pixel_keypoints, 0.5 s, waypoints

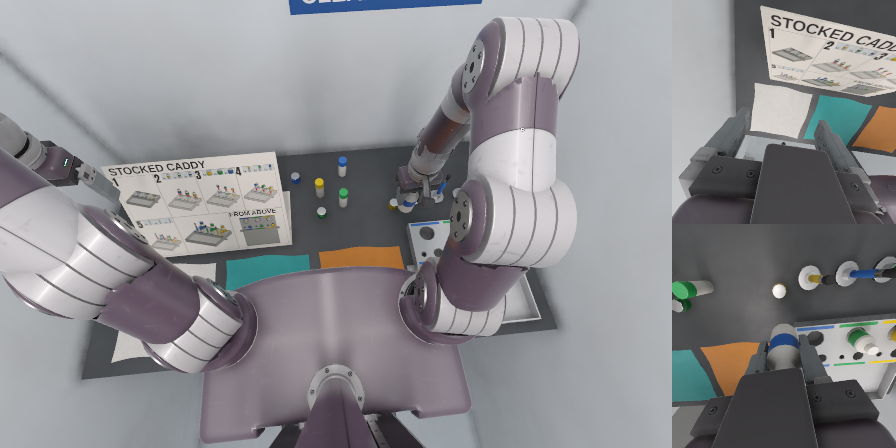R 198 -71 790, -1 41 91, 98 -17 8, 41. L -500 -55 583, 0 41 91, 100 -9 4, 94. Base. Head -6 66. Camera 852, 0 -41 -91

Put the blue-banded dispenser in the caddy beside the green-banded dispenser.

R611453500588490499603482501 L194403500280454500222461500
